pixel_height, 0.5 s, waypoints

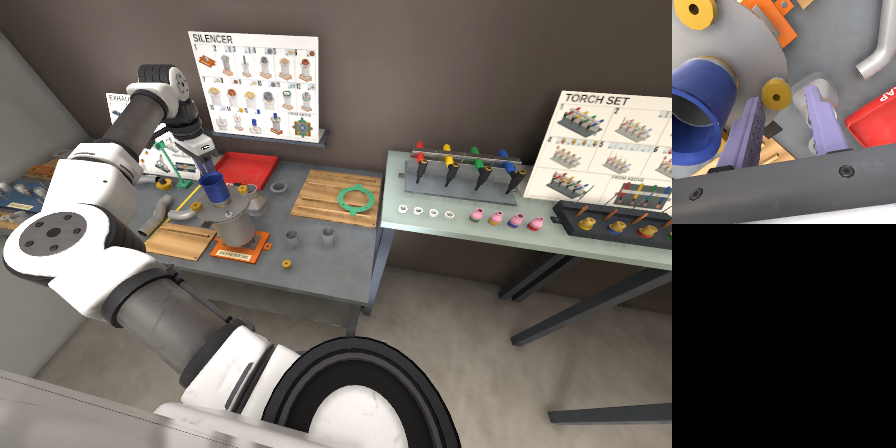R -341 382 509, -1 100 0, -78 0 62, 35. Base. Head 11 49. Camera 609, 0 75 66, 100 0 0

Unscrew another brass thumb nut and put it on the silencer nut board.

R210177224499634499500 B500500500 E500500
